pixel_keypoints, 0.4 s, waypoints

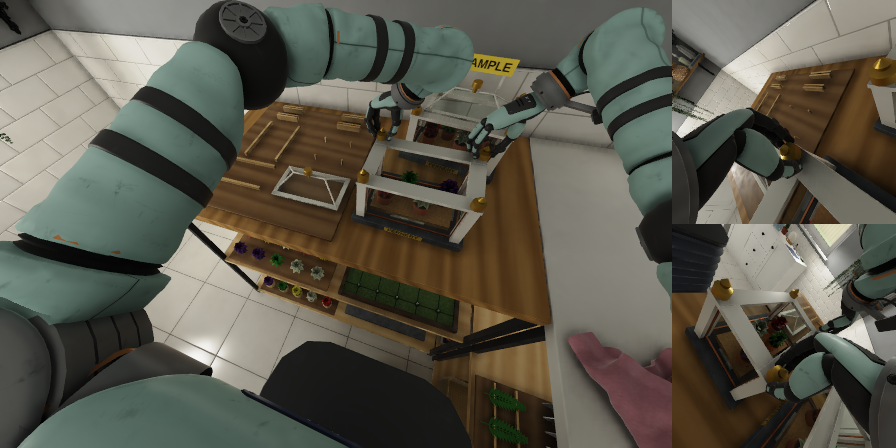R 312 -149 487, 5 55 83, -99 -4 9, 20, tips 13 23 105, 18 56 105, 4 55 105. L 108 -212 543, 7 55 83, 73 54 -42, 21, tips 12 -21 104, 20 -54 105, 5 -54 105. Base. Head 20 47. Camera 493, -6 -55 -83

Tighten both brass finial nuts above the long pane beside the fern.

R680307499653395497641391501t501510497i499493498m500499499 L551281500548367504542361495t501488498i499504499m500503499 B500500500 E499500
